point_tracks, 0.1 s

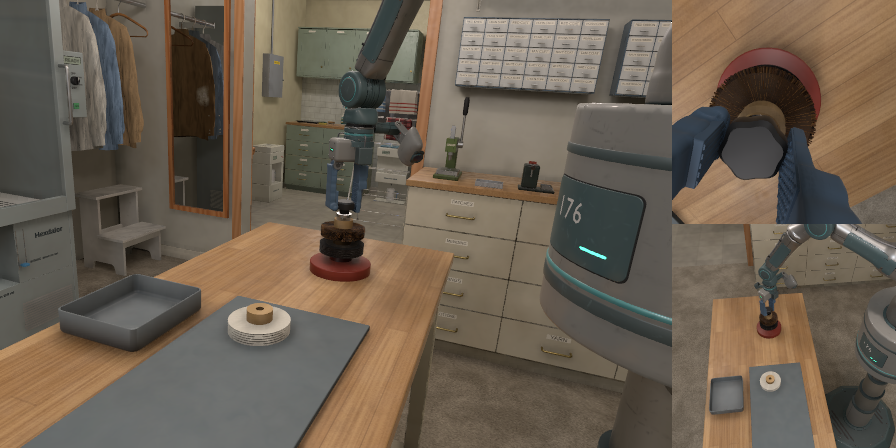R 38 -40 1031, -7 96 27, 93 -4 36, 40. Base. Camera 1202, 7 -96 -26
0: (356.4, 151.1, 0.998)
1: (339.6, 205.4, 1.020)
2: (364.4, 204.7, 1.042)
base: (0.000, 0.000, 0.000)

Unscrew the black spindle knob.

0: (356.4, 151.0, 0.997)
1: (337.4, 205.3, 1.017)
2: (366.8, 204.6, 1.043)
